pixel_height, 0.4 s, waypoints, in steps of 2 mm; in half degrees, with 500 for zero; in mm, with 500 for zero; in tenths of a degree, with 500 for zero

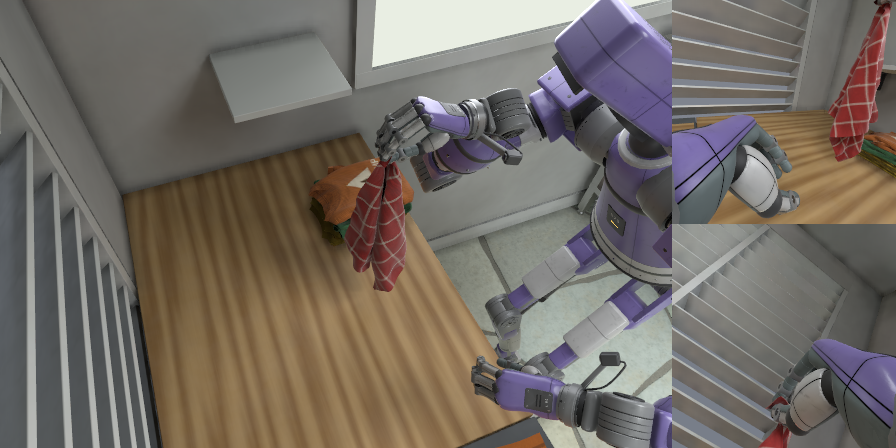R 79 555 584, -82 50 -29, -47 -87 -16, 0, tips 17 39 123, 21 52 124, 4 45 125, -12 47 121. L 276 861 368, -20 70 69, 98 17 11, 24, tips 15 -28 125, 21 -66 125, 4 -66 125, -12 -66 122. Base. Camera 1823, 0 78 62, 100 0 0

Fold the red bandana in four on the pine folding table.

R387154634t500512496i499493497m500497498r500500500 L491363481500500500501t500501500i500499500m500500500 B500500500
